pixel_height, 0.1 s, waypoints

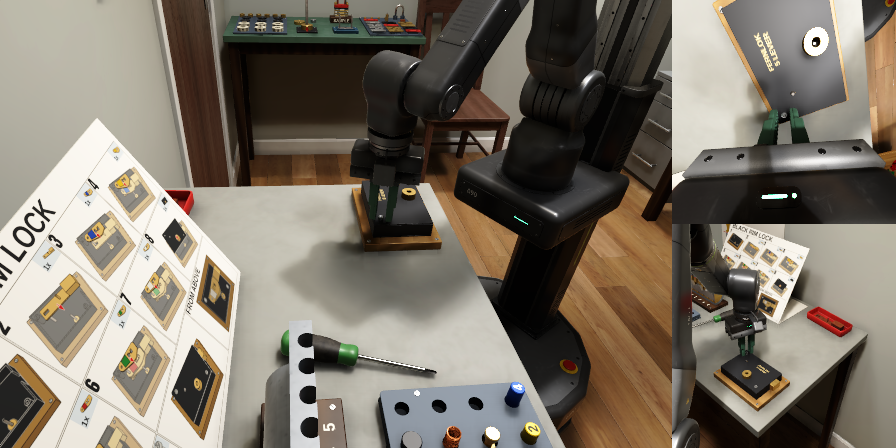R 92 427 638, 0 100 0, 98 0 -21, 16. Base. Camera 489, 2 58 81, 100 -3 0

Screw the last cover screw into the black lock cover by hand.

R381211062500444500500 B500500500
